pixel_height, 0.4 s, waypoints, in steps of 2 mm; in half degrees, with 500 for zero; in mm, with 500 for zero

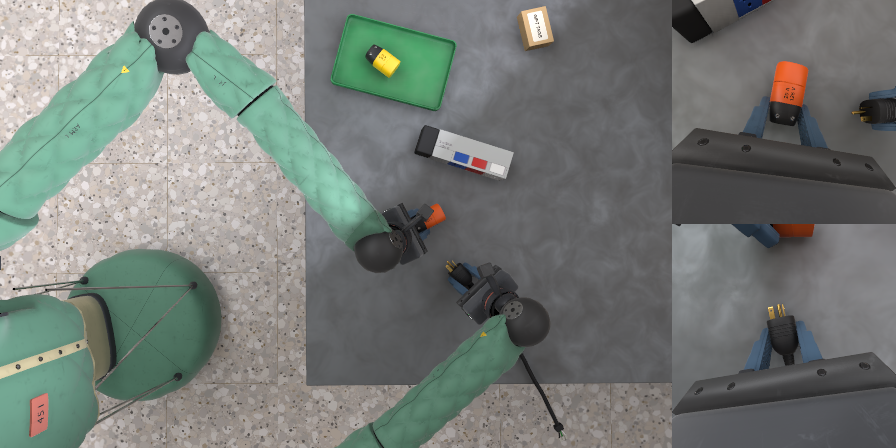R 272 1146 -74, -33 88 35, 73 1 69, 34. L 181 1143 39, 49 84 25, 46 0 -89, 39. Camera 2030, 0 100 3, 100 0 0

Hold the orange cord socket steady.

R460275442500500500490 L415221444500536500462
